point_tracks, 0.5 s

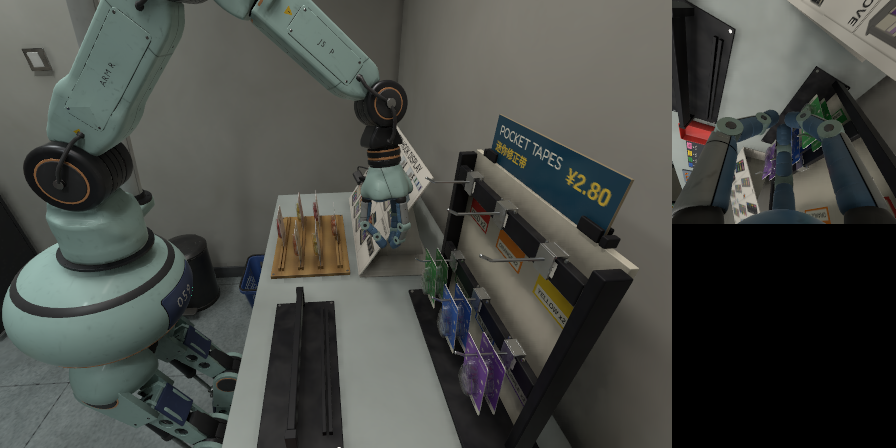R 107 31 635, 13 93 33, 99 -13 -3, 7, tips 0 -15 147, 9 5 147, -8 5 147. Base. Camera 530, -2 -85 -53
0: (384.8, 179.0, 0.595)
1: (382.8, 239.6, 0.635)
2: (396.6, 237.9, 0.634)
3: (0.000, -0.015, 0.147)
4: (0.009, 0.005, 0.147)
5: (-0.008, 0.005, 0.147)
base: (0.000, 0.000, 0.000)

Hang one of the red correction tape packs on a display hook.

0: (332.9, 162.5, 0.660)
1: (333.1, 218.4, 0.701)
2: (345.9, 216.9, 0.701)
3: (0.000, -0.016, 0.146)
4: (0.008, 0.005, 0.147)
5: (-0.009, 0.005, 0.147)
